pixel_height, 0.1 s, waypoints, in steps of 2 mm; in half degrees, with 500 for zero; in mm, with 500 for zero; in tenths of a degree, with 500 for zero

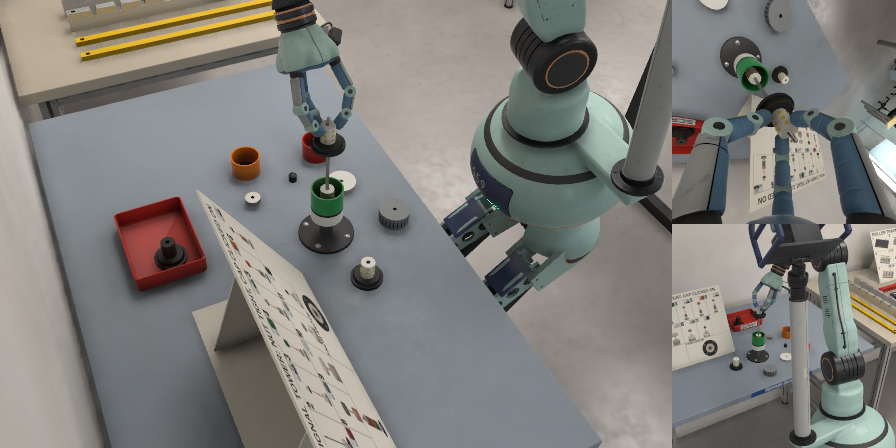R 1 686 829, 29 85 -44, 46 -52 -72, 24, tips 0 -25 147, 17 7 145, -17 7 145. Base. Camera 1712, 2 74 67, 100 -2 0

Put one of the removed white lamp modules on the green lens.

R325144492500500500485t500500500i489498495m511498496 B500500500
